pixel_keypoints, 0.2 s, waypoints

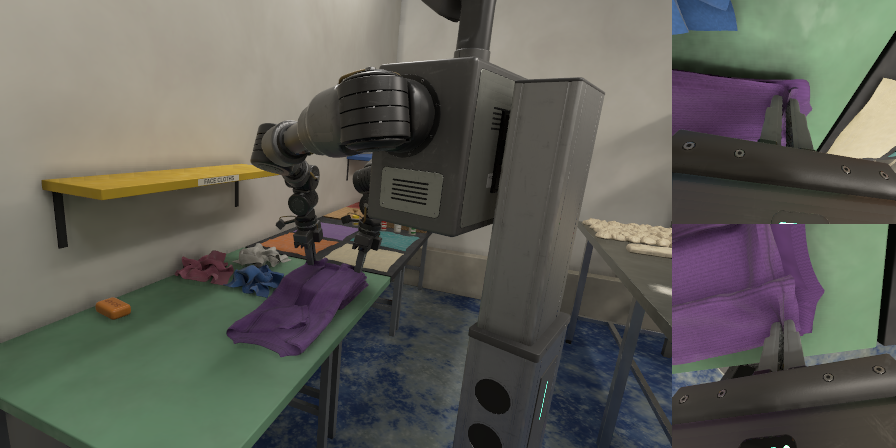R 71 137 1212, -22 93 29, 35 -20 91, 3. L -79 117 1260, 9 89 44, 35 -44 83, 7. Base. Camera 467, 6 -97 -23

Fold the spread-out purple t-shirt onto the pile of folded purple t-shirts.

R531511500519568490524560509 L470503500477546506471557493 B500500499
